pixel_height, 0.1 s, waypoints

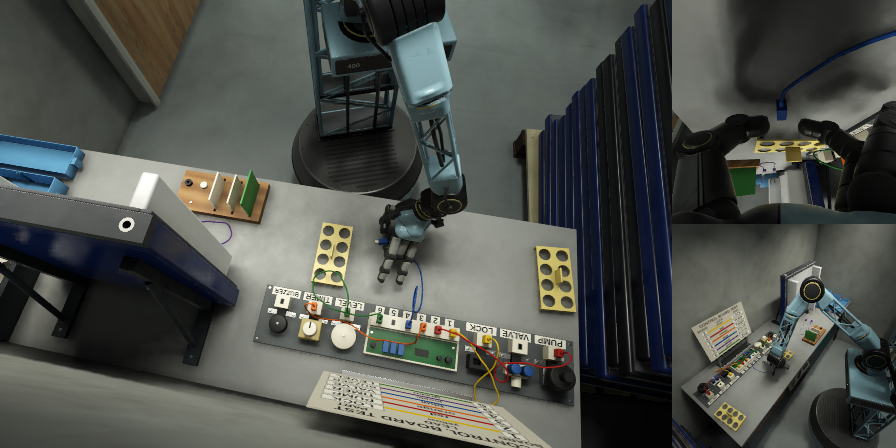R 108 1109 385, -48 87 -13, 5 -12 -99, 34, tips 0 -30 158, 30 124 158, 0 28 160, -30 125 157. Base. Camera 1140, -3 93 37, 100 3 0

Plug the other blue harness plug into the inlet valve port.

R383239025500501500499t500501499i500502498m500501500r500500500 B500500500
